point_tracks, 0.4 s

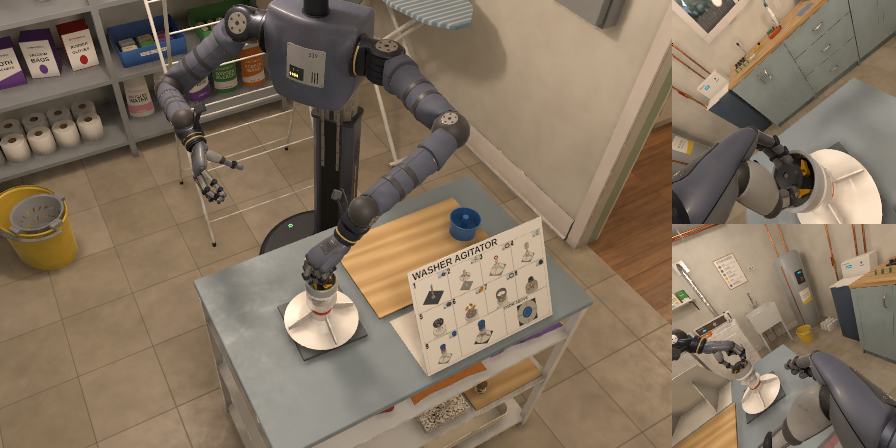R -285 -117 1689, 83 53 17, -30 70 -65, 96, tips 15 -12 123, 21 106 124, 4 106 125, -13 107 122, -28 104 102. L -37 128 1573, -1 68 73, 89 -33 32, 27, tips 14 -24 124, 24 -66 125, 7 -67 125, -10 -43 56, -22 -42 51. Base. Camera 1455, 2 -68 -73
0: (190.9, 155.4, 1.668)
1: (238.3, 166.0, 1.726)
2: (220.5, 193.9, 1.651)
3: (0.015, -0.012, 0.123)
4: (0.021, 0.106, 0.124)
5: (0.004, 0.106, 0.125)
6: (-0.013, 0.107, 0.122)
7: (-0.028, 0.104, 0.102)
10: (320.0, 242.4, 1.485)
11: (328.7, 270.4, 1.581)
12: (311.8, 277.0, 1.566)
13: (0.014, -0.024, 0.124)
14: (0.024, -0.066, 0.125)
15: (0.007, -0.067, 0.125)
16: (-0.010, -0.043, 0.056)
17: (-0.022, -0.042, 0.051)
base: (0.000, 0.000, 0.000)

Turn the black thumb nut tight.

0: (190.7, 155.4, 1.668)
1: (238.1, 165.9, 1.727)
2: (220.3, 193.8, 1.651)
10: (319.5, 242.9, 1.486)
11: (326.0, 275.1, 1.572)
12: (313.5, 272.7, 1.576)
13: (0.017, -0.042, 0.120)
14: (0.023, -0.058, 0.123)
15: (0.006, -0.059, 0.122)
16: (-0.010, -0.043, 0.055)
17: (-0.021, -0.041, 0.052)
